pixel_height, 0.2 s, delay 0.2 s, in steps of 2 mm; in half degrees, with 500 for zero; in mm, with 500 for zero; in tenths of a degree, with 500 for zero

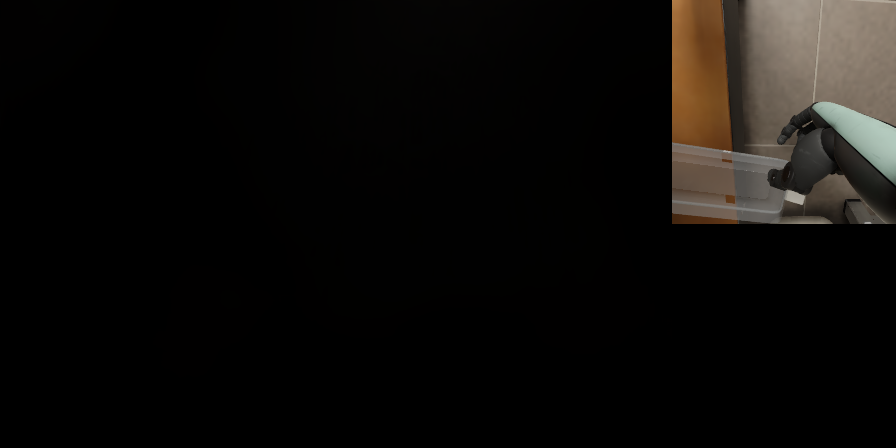R 490 2235 1104, 62 53 59, -38 85 -36, 23, tips 15 20 124, 23 73 126, 5 43 75, -11 40 66, -27 37 59. Base. Camera 2341, 2 81 58, 100 -3 0

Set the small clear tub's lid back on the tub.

R427307053500500500501t500500500i500500500m500500500r500500500l500500500 B500500500
